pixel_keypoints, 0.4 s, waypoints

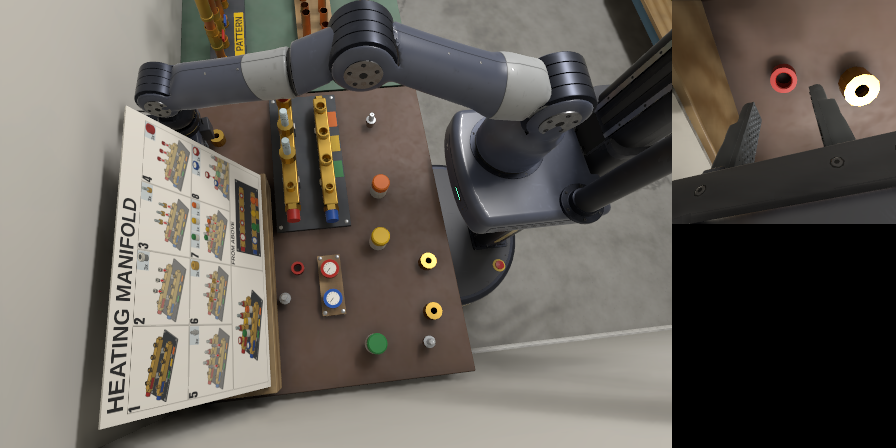R -294 -152 814, -2 31 95, -26 -92 29, 46. Base. Camera 801, 3 -31 -95

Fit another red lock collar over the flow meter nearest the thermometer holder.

R355372563376430555371394554 B500500500
